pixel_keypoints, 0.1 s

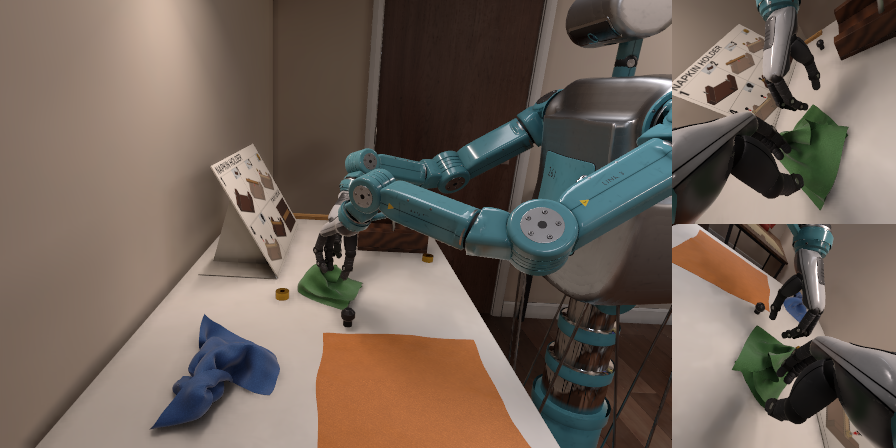R 16 61 1028, -3 95 30, -54 23 -81, 34, tips 15 22 124, 21 71 125, 4 71 125. L 1 96 901, -5 95 30, 65 26 -71, 34, tips 15 -22 124, 21 -72 126, 4 -71 125. Base. Camera 436, 4 -95 -30

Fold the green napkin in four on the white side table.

R501470487506537490492547485t500500500i500500500m500500500 L504491495512579495490566494t500501499i500500500m500500500 B500500500
